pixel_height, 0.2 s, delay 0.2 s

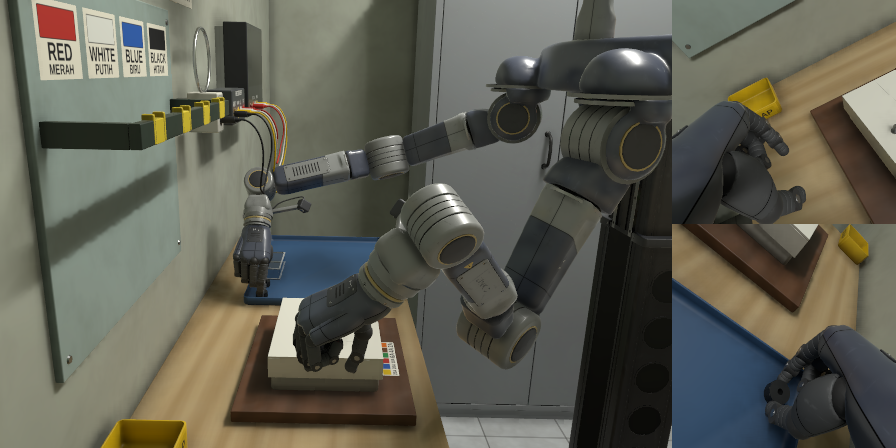R -152 463 1138, 0 100 0, -1 0 -100, 9, tips 15 31 125, 15 66 125, 6 44 73, -10 41 65, -22 39 59. L -1 350 630, 1 97 26, 100 0 -1, 21, tips 15 -21 124, 15 -72 125, 6 -44 74, -10 -40 66, -21 -39 60. Base. Camera 483, 1 26 96, 100 -2 0

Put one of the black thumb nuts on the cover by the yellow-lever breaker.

R261283034500500501491t501516495i502485496m500500496r500500496l501501497 L329361133500500500501t500500500i499500500m500500500r500500500l501500500
